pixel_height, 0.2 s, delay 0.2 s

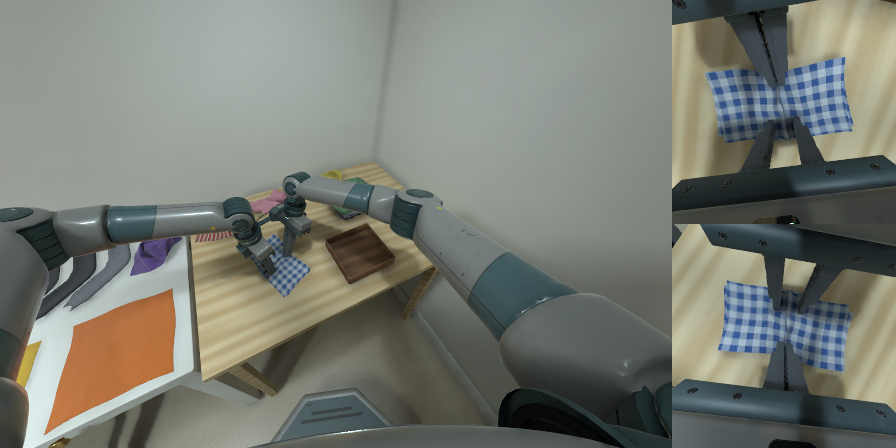R -172 645 468, -24 94 -25, -73 -1 68, 2. L -226 646 409, 6 100 6, 73 0 -68, 32. Base. Camera 662, 0 73 68, 100 0 0

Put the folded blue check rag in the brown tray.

R286252014500500499501 L267265021501500500508 B500500500
